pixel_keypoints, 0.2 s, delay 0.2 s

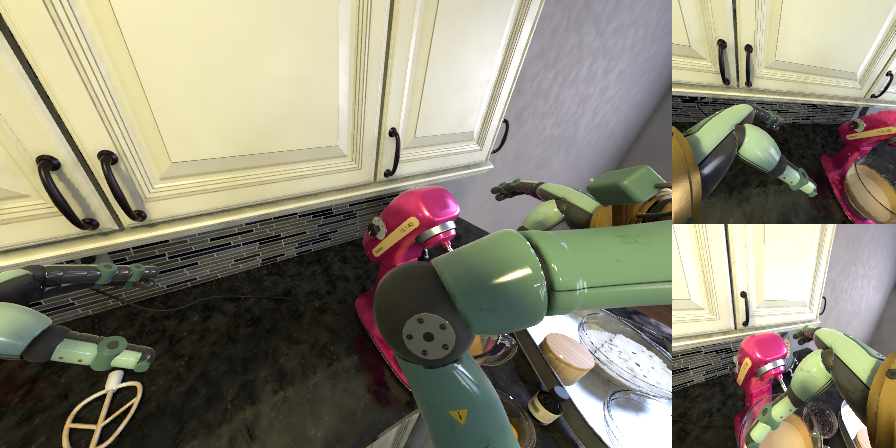R 209 -1 308, -53 33 78, 49 -64 60, 81, tips 12 -30 90, 18 108 91, 3 109 92. L -161 70 185, 69 27 67, 56 39 -73, 81, tips 13 10 103, 18 -89 104, 3 -89 105. Camera 631, 0 -85 -52

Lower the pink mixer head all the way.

R713381738636503675623436650t500500500i500500500m500499500 L080620501302699501310575501
